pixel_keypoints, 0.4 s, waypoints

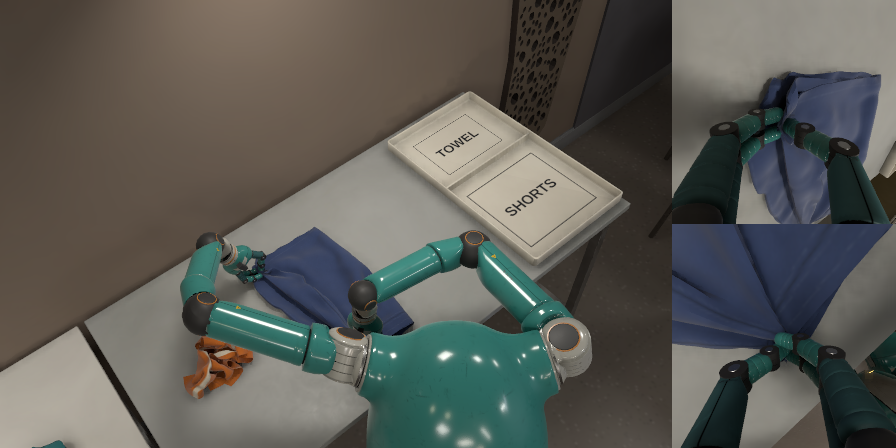R 80 316 1716, 7 63 77, 95 21 -25, 0, tips 0 -2 145, 12 -2 144, -12 8 149. L -222 134 1898, 45 33 83, 68 -73 -8, 0, tips 0 7 142, 12 -9 145, -12 -10 145. Base. Camera 2367, -7 -63 -77

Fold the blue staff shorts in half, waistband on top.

R528644501524677502535682500t500481501i500520502m500513498 L399550501427561501419574501t500515503i500487502m500488502
